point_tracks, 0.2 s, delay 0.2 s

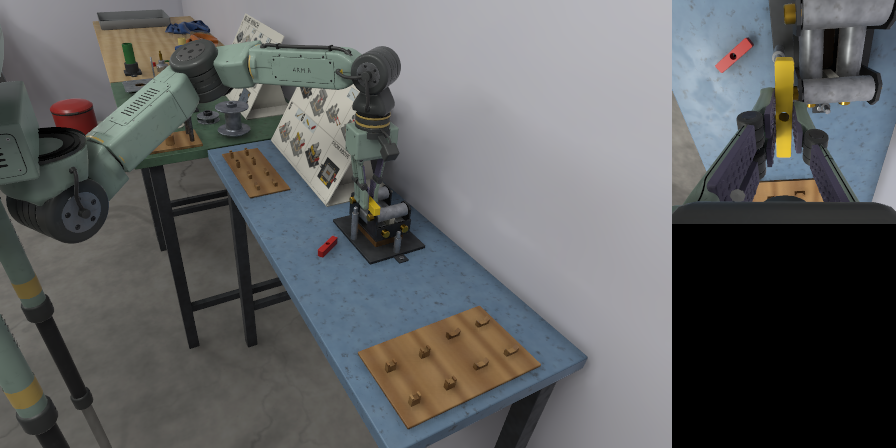R 63 -57 914, -2 83 56, 93 -19 32, 13. Base. Camera 603, 3 -83 -56
0: (370.5, 138.4, 0.847)
1: (359.2, 196.0, 0.909)
2: (374.1, 193.1, 0.919)
base: (0.000, 0.000, 0.000)

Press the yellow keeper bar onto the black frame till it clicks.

0: (358.8, 138.3, 0.883)
1: (349.9, 193.7, 0.945)
2: (361.0, 191.1, 0.955)
